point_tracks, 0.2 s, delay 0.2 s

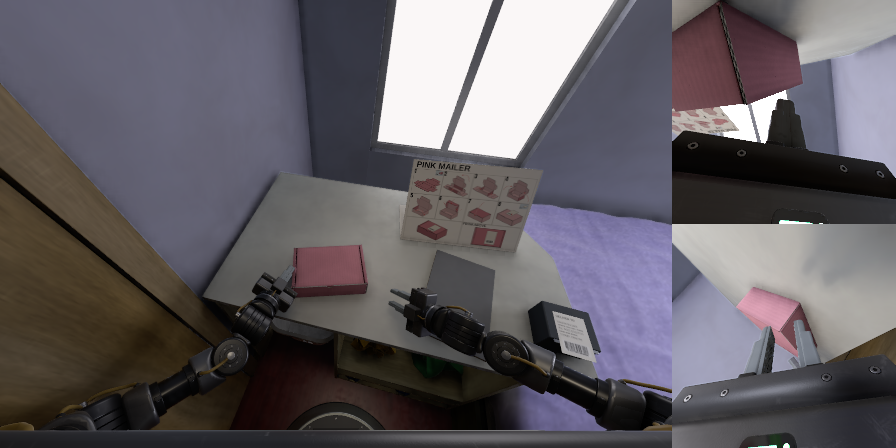R 169 213 733, -52 -12 85, -13 99 6, 26. L -143 144 788, 30 -49 82, -83 -56 -3, 0. Base. Head 0 49. Camera 779, 0 -66 -75
0: (428.1, 314.5, 0.631)
1: (394.9, 289.2, 0.732)
2: (392.6, 304.6, 0.734)
10: (269.3, 297.8, 0.690)
11: (286.2, 267.7, 0.788)
12: (291.6, 271.2, 0.788)
base: (0.000, 0.000, 0.000)
head: (0.000, 0.851)

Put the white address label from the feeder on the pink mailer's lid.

0: (464.7, 339.1, 0.613)
1: (429.3, 303.2, 0.709)
2: (425.1, 317.5, 0.720)
10: (269.5, 294.3, 0.677)
11: (286.2, 264.1, 0.775)
12: (290.7, 268.7, 0.780)
head: (0.003, 0.850)
